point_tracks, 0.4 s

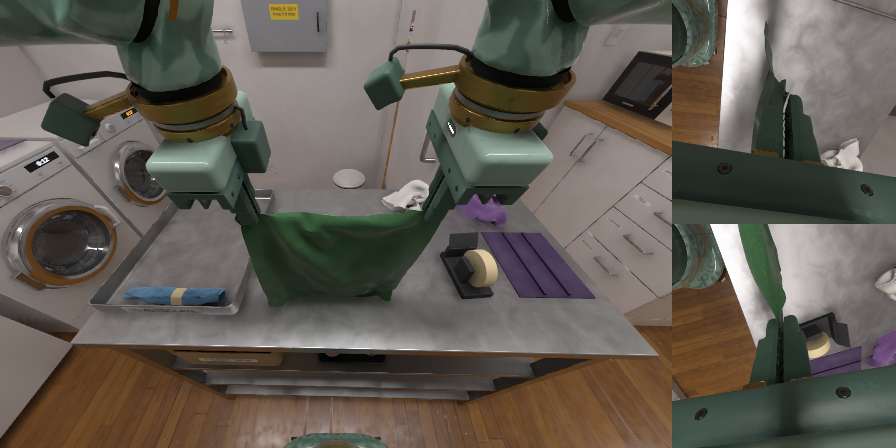R 120 -19 273, 0 57 82, 1 -82 57, 2. L -110 -15 282, 0 57 82, 0 -82 57, 4. Base. Head 0 45. Camera 477, 0 -71 -71
0: (488.8, 111.0, 0.175)
1: (436.1, 215.2, 0.267)
2: (431.5, 200.8, 0.279)
10: (201.2, 120.5, 0.184)
11: (249.9, 203.4, 0.289)
12: (245.5, 218.5, 0.276)
base: (0.000, 0.000, 0.000)
head: (0.000, 0.786)

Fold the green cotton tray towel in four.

0: (551.6, 158.4, 0.123)
1: (460.2, 267.3, 0.215)
2: (453.2, 246.6, 0.228)
10: (145.4, 166.9, 0.131)
11: (230.0, 246.4, 0.237)
12: (223.0, 269.3, 0.223)
head: (-0.001, 0.786)
